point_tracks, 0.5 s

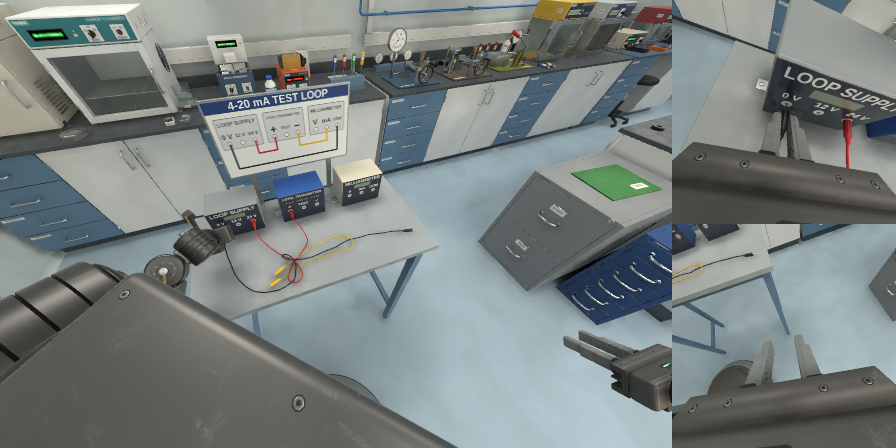R 488 233 448, -19 -5 98, 96 -20 18, 30. L -384 34 755, -20 -10 98, 93 -34 15, 10. Head 25 49. Camera 659, 0 -65 -76
0: (681.5, 385.8, 0.330)
1: (569.3, 343.5, 0.443)
2: (588.5, 336.3, 0.452)
10: (208.7, 239.2, 0.638)
11: (225.7, 231.5, 0.758)
12: (216.7, 234.6, 0.753)
head: (0.433, 0.860)

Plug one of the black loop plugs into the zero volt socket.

0: (681.3, 385.6, 0.330)
1: (569.3, 343.4, 0.444)
2: (588.5, 336.2, 0.452)
10: (208.6, 237.2, 0.643)
11: (224.1, 230.3, 0.762)
12: (218.1, 232.4, 0.759)
